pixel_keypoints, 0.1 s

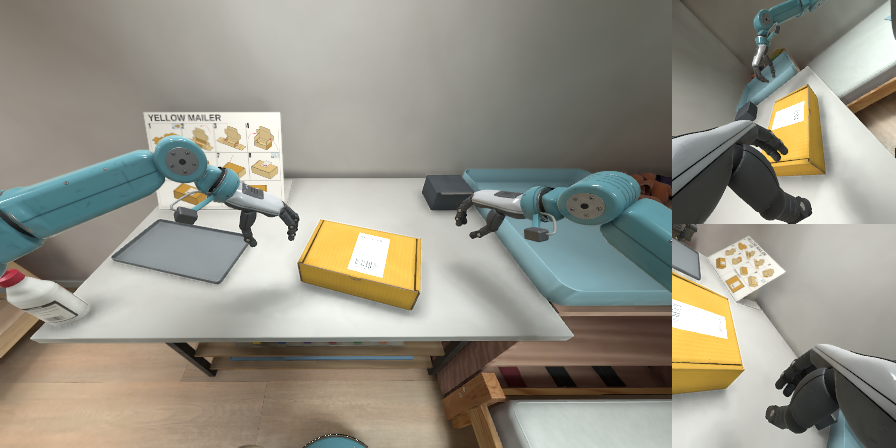R 319 8 541, -8 61 78, -42 -74 53, 24, tips 15 27 124, 21 67 126, 4 66 125. L -142 30 497, -1 74 67, -95 20 -23, 66, tips 16 -6 124, 22 -87 125, 4 -88 125. Base. Head 0 42. Camera 1428, 0 -74 -67

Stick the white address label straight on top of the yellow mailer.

R663450500636512504624496497t500500500m500500500 L418452498409525497452512501t500500500i499500500m500501500 B500500500 E501500
